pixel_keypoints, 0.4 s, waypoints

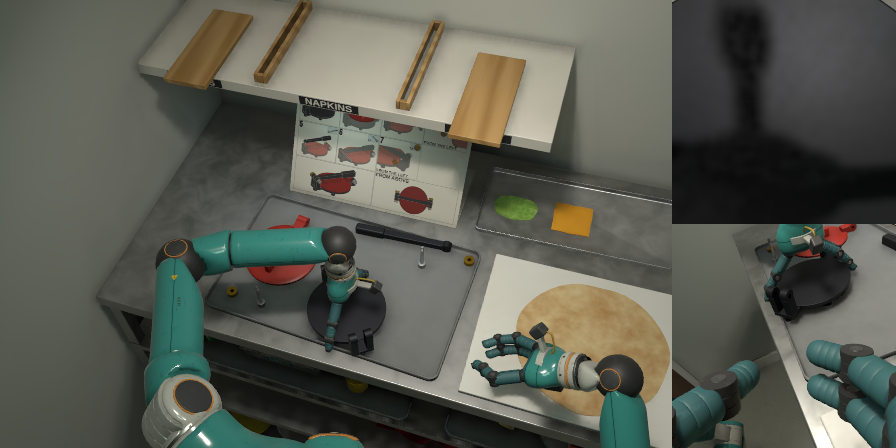R 265 235 1300, -73 -1 68, 59 -50 63, 28, tips 0 -23 145, 12 22 147, -12 22 147. L 21 187 1587, 8 63 77, -35 74 -57, 126, tips 0 99 129, 12 -98 132, -12 -98 132. Base. Camera 1374, -7 -62 -78

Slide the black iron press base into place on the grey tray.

R711712500641710499656684501t500500500i500501500m500501500 L505580500497670500520588500t500474515i500519510m500521512
